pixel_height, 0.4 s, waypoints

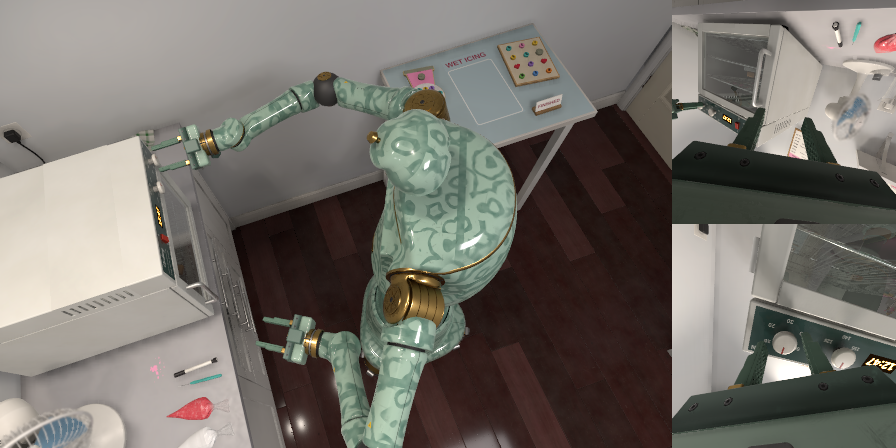R -550 1023 685, -95 0 -32, 27 50 -82, 48. L -273 1185 250, -96 13 23, -23 0 -97, 52. Base. Camera 1428, -7 91 42, 100 8 0

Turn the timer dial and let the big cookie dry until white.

R155159406500500500500 L264331244500498500500 B500500500
